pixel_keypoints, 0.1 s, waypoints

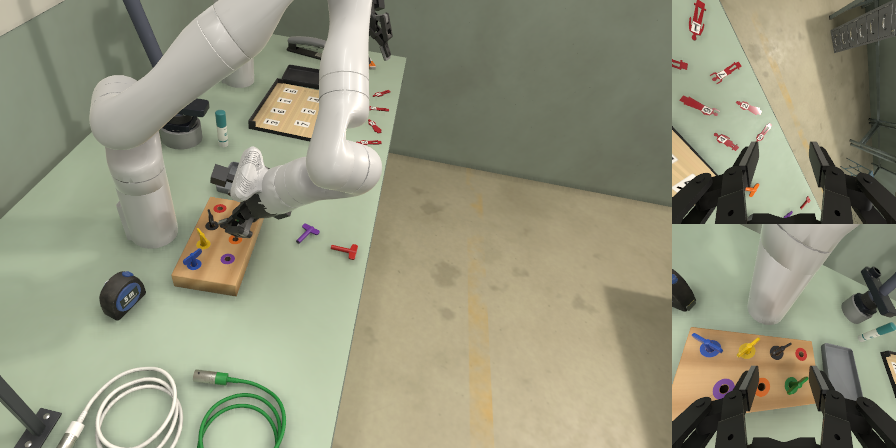R -192 -30 852, -66 16 74, 20 -90 37, 56. L 98 -428 1155, 39 80 45, 73 3 -68, 56. Camera 717, 9 -70 -71

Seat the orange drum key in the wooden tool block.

R441431523407485530410429519 L520174500550242500526251500
